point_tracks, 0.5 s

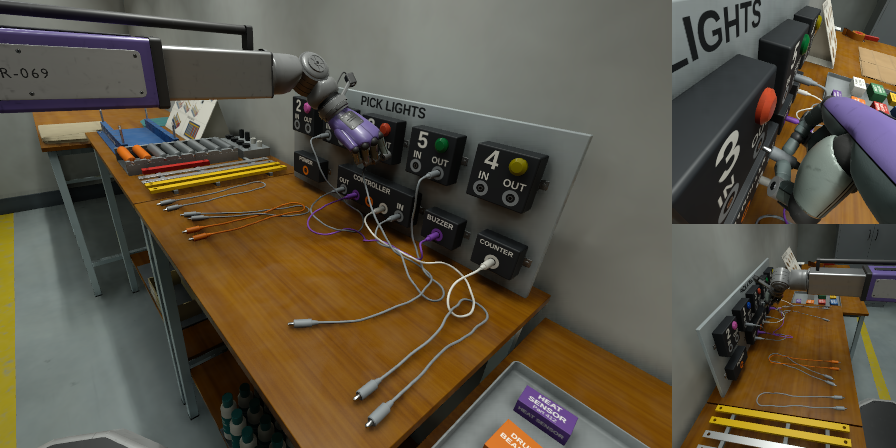R 85 -132 754, 30 68 67, 62 39 -68, 0, tips 18 37 104, 19 57 102, 7 32 70, -8 28 64, -17 31 57. Base. Camera 390, 6 -89 -46
0: (359.7, 115.1, 0.673)
1: (370.2, 162.1, 0.760)
2: (376.5, 164.6, 0.747)
3: (0.018, 0.037, 0.104)
4: (0.019, 0.057, 0.102)
5: (0.007, 0.032, 0.070)
6: (-0.008, 0.028, 0.064)
7: (-0.017, 0.031, 0.057)
base: (0.000, 0.000, 0.000)

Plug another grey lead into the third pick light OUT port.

0: (363.1, 110.9, 0.676)
1: (373.3, 158.2, 0.763)
2: (379.6, 160.6, 0.750)
3: (0.021, 0.062, 0.082)
4: (0.025, 0.035, 0.085)
6: (-0.008, 0.029, 0.063)
7: (-0.016, 0.031, 0.058)
